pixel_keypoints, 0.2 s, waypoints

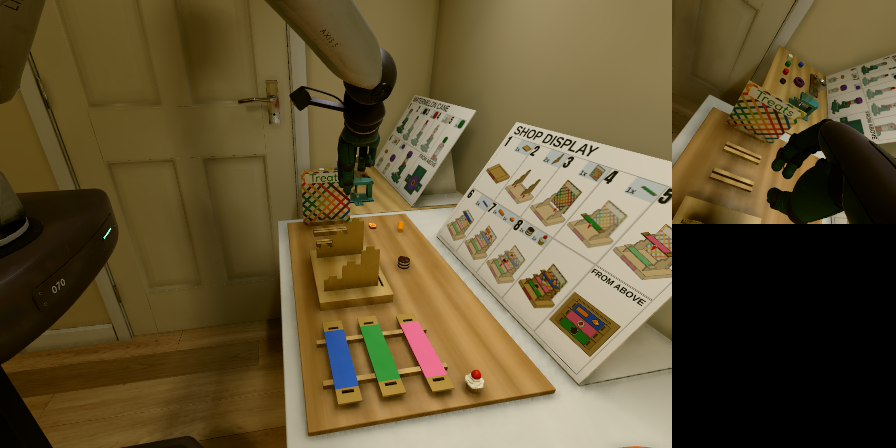R 22 -80 672, -5 89 46, -1 -46 89, 16, tips 15 31 125, 24 62 125, 7 62 125, -10 40 66, -21 39 59. Base. Camera 392, 0 -90 -45

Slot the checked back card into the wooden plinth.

R501325576500416566499408570t500500500i500501501m500500500r500500500l500500500 B500500500
